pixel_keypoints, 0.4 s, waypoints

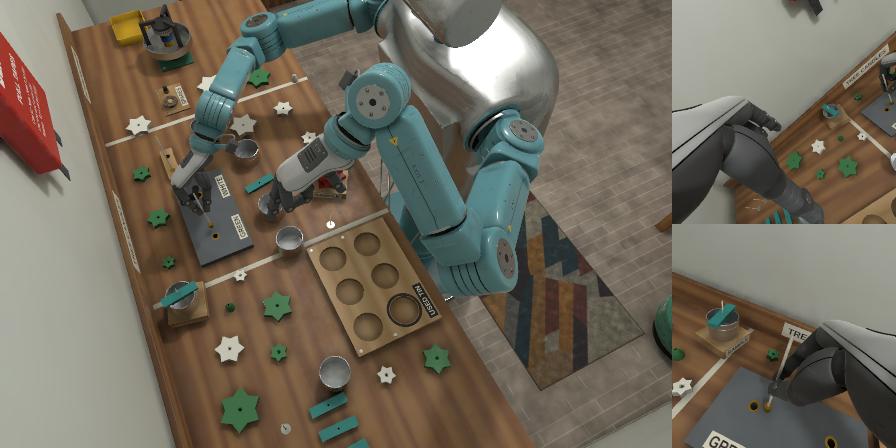R -302 -35 1060, 20 79 58, -90 38 -20, 0, tips 15 39 124, 16 54 126, 6 43 71. L -46 -36 731, 0 49 87, 90 -38 21, 72, tips 15 12 123, 16 -106 124, 6 -44 75. Base. Camera 1017, 0 -49 -87

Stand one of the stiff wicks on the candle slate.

R347409500t500504499i500497499m500500500 L464393500495449499443480501t500500500i500500500m500501501 B500500500
